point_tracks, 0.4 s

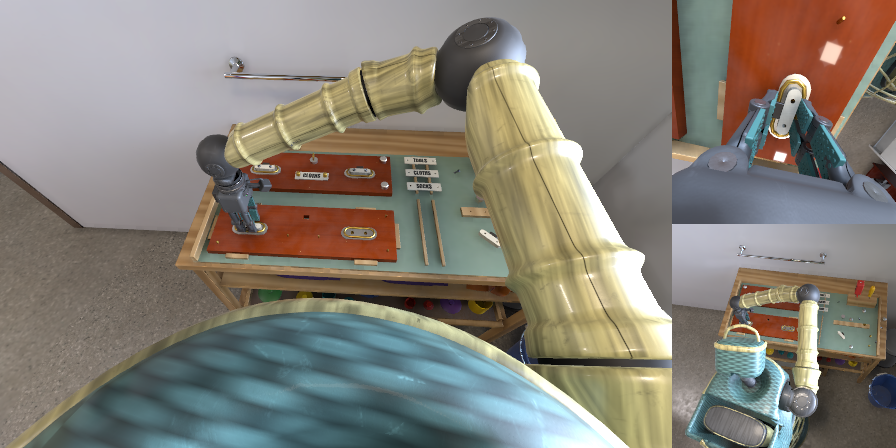R -238 -8 790, 0 56 83, -6 83 -56, 27. Base. Camera 700, 0 -57 -82
0: (234.0, 190.9, 0.690)
1: (248.7, 212.9, 0.803)
2: (244.8, 227.3, 0.776)
base: (0.000, 0.000, 0.000)

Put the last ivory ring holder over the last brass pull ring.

0: (233.2, 189.8, 0.687)
1: (248.5, 210.4, 0.803)
2: (243.6, 228.1, 0.770)
